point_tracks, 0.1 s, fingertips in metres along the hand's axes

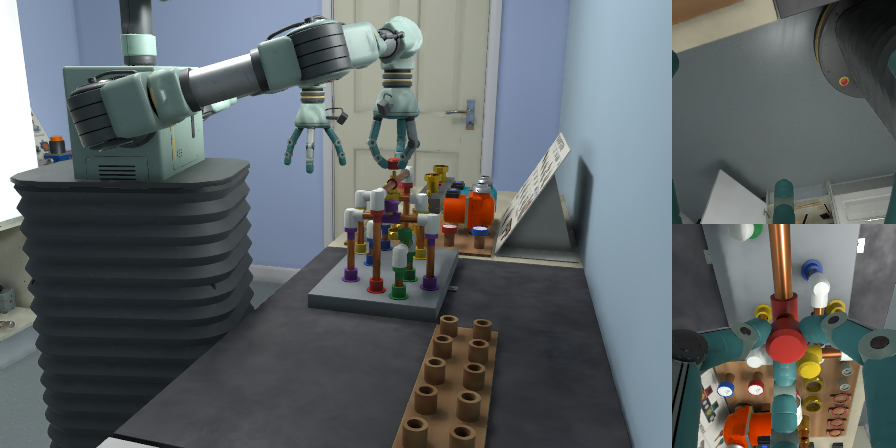R 122 -129 1220, 0 97 24, -62 -19 76, 22, tips 0 -18 146, 18 10 146, -15 9 146. L -57 -155 1497, 0 97 25, -7 25 -97, 142, tips 0 82 147, 71 -41 147, -71 -41 147. Base. Camera 441, 0 -97 -25
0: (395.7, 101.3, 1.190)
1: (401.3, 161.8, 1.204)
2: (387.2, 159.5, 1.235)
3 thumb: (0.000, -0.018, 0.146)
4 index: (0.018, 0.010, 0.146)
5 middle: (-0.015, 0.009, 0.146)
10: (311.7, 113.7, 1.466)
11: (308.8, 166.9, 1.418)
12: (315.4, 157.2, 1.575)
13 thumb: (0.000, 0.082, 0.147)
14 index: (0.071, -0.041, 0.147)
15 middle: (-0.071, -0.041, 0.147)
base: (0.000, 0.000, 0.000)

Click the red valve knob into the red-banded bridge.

0: (395.6, 105.5, 1.193)
1: (398.8, 165.4, 1.212)
2: (389.7, 163.9, 1.232)
3 thumb: (0.000, -0.002, 0.137)
4 index: (-0.004, -0.004, 0.132)
5 middle: (0.005, -0.002, 0.134)
10: (311.8, 113.7, 1.467)
11: (308.9, 166.9, 1.418)
12: (315.5, 157.2, 1.575)
